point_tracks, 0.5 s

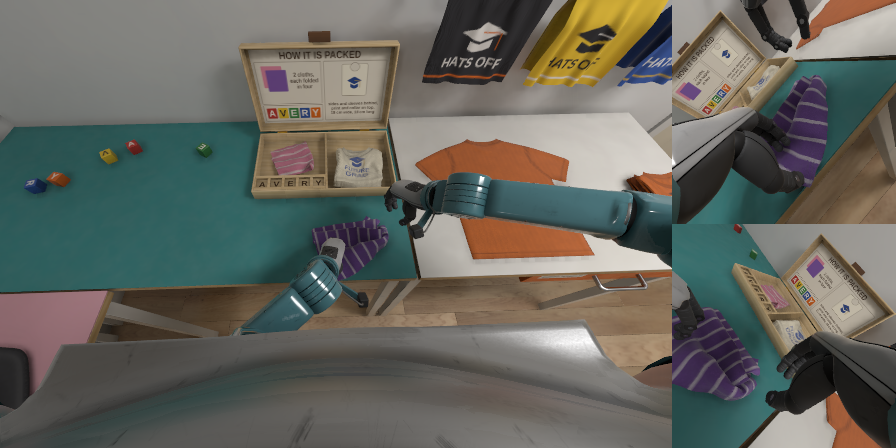R 152 -25 629, 0 49 87, -46 -78 43, 31, tips 15 24 124, 21 70 125, 4 70 125. L -3 105 647, 1 46 89, -15 88 -45, 44, tips 15 -17 124, 21 -76 126, 4 -76 125. Base. Head -3 61. Camera 1420, 0 -49 -87
0: (408.6, 182.6, 0.524)
1: (402.0, 220.8, 0.618)
2: (390.4, 205.2, 0.640)
3: (0.015, 0.024, 0.124)
4: (0.021, 0.070, 0.125)
5: (0.004, 0.070, 0.125)
10: (333.5, 246.4, 0.540)
11: (332.1, 276.1, 0.633)
12: (335.8, 252.3, 0.661)
13: (0.015, -0.017, 0.124)
14: (0.021, -0.076, 0.126)
15: (0.004, -0.076, 0.125)
base: (0.000, 0.000, 0.000)
head: (-0.045, 1.062)

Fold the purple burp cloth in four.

0: (408.6, 182.6, 0.524)
1: (402.1, 220.9, 0.618)
2: (390.4, 205.2, 0.640)
3: (0.015, 0.023, 0.124)
10: (333.6, 248.2, 0.549)
11: (332.2, 277.2, 0.641)
12: (335.9, 253.7, 0.670)
14: (0.021, -0.076, 0.125)
